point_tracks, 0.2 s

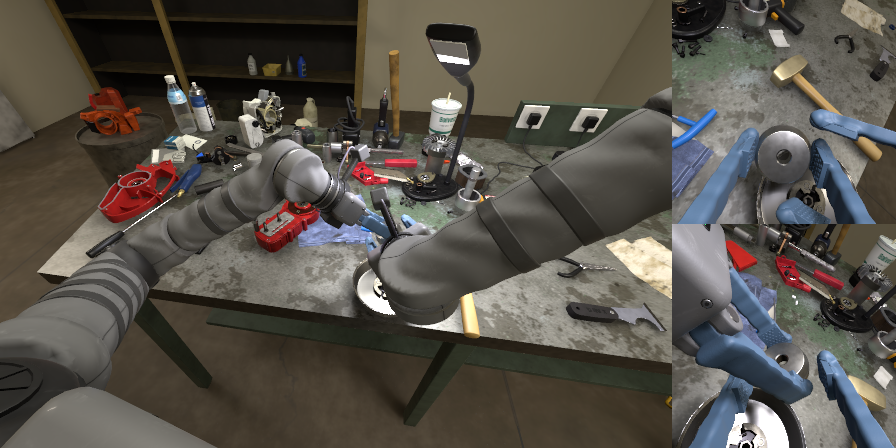R 108 21 565, 5 -16 98, 83 -54 -13, 68. L 108 13 595, 71 39 58, 40 46 -79, 52. Camera 532, 0 -73 -68
0: (399.0, 248.8, 0.447)
1: (370.1, 245.0, 0.571)
2: (408.0, 221.7, 0.559)
10: (346.9, 204.8, 0.525)
11: (395.9, 237.7, 0.566)
12: (377.4, 221.2, 0.624)

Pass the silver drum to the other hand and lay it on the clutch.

0: (423.2, 261.3, 0.412)
1: (386.2, 256.8, 0.536)
2: (428.1, 231.1, 0.525)
10: (346.8, 204.8, 0.525)
11: (394.6, 236.5, 0.570)
12: (378.5, 222.1, 0.620)
